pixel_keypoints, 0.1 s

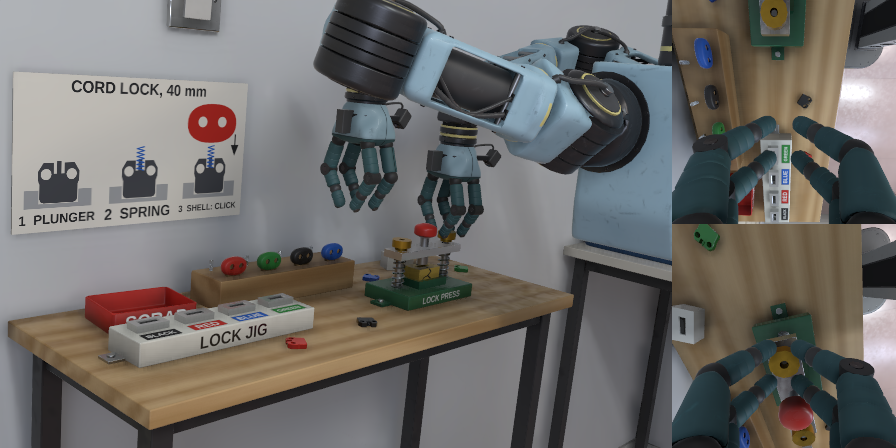R 180 4 1353, -9 98 19, 54 21 -81, 12, tips 19 -14 131, 19 14 131, -19 14 131, -19 -15 131. L 29 -35 1167, -9 98 19, 71 20 -68, 14, tips 19 15 131, 19 -15 131, -19 -15 131, -19 15 131. Base. Camera 360, 9 -98 -19

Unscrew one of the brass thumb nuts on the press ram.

R617397501609504501609509501t500503500i500498500m500498500r500503500 L528332500530464499510458501t500500499i500500500m500500500r500500500 B500500500
